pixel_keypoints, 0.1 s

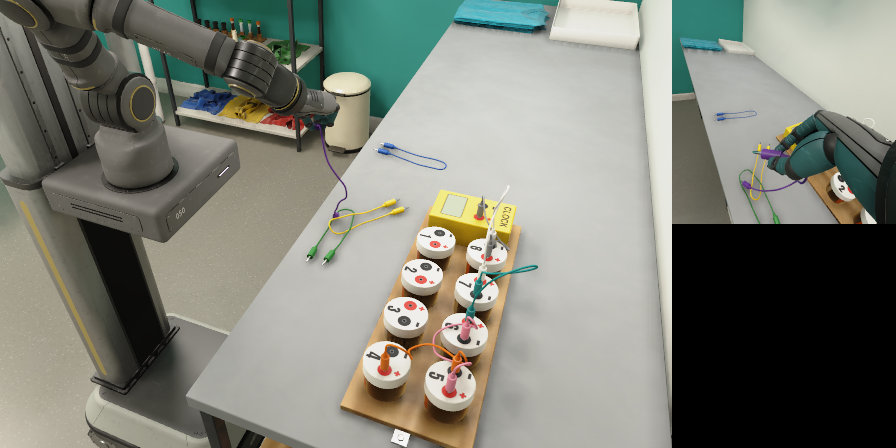R -34 -175 938, -8 37 93, 98 -13 14, 1, tips 14 31 104, 14 51 106, 6 38 53. Base. Camera 730, -1 -78 -63

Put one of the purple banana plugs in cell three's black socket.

R485211449473298446482295448t502516494i502483494m500500500 B500500500
